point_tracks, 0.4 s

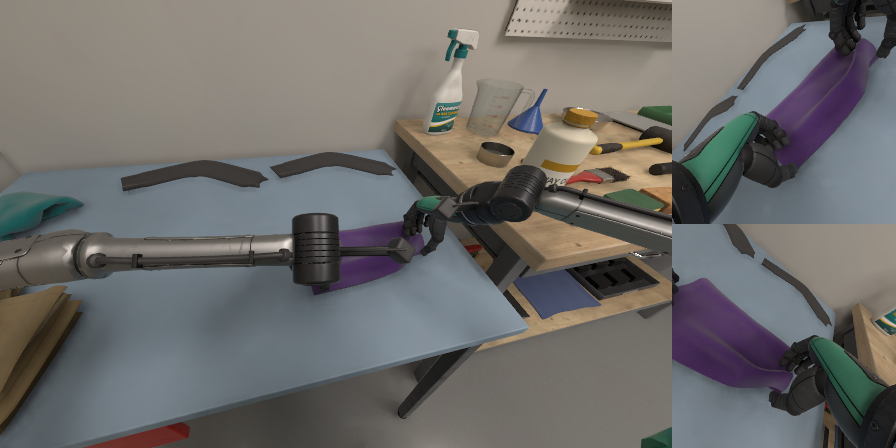R 174 35 546, -13 74 66, -36 -66 66, 41, tips 15 19 125, 21 75 125, 4 75 126, -12 76 122, -27 78 109. L -22 95 476, -5 72 69, 6 69 -72, 29, tips 15 -25 125, 21 -69 125, 4 -69 125, -13 -70 122, -28 -72 109. Base. Head -14 30. Camera 1222, 5 -74 -67
0: (439.0, 193.5, 0.466)
1: (424.9, 249.7, 0.526)
2: (408.5, 229.5, 0.566)
3: (0.015, 0.019, 0.125)
4: (0.021, 0.075, 0.125)
5: (0.004, 0.075, 0.126)
6: (-0.012, 0.076, 0.122)
7: (-0.027, 0.078, 0.109)
10: (324.8, 228.4, 0.393)
11: (323.6, 285.5, 0.458)
12: (322.9, 263.7, 0.493)
13: (0.015, -0.025, 0.125)
14: (0.021, -0.069, 0.125)
15: (0.004, -0.069, 0.125)
16: (-0.013, -0.070, 0.122)
17: (-0.028, -0.072, 0.109)
base: (0.000, 0.000, 0.000)
head: (-0.243, 0.523)

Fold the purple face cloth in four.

0: (438.4, 196.1, 0.470)
1: (424.4, 251.6, 0.530)
2: (408.1, 231.3, 0.570)
3: (0.015, 0.018, 0.125)
10: (324.8, 230.4, 0.396)
11: (323.6, 287.1, 0.461)
12: (322.9, 264.8, 0.497)
13: (0.015, -0.024, 0.125)
15: (0.004, -0.070, 0.125)
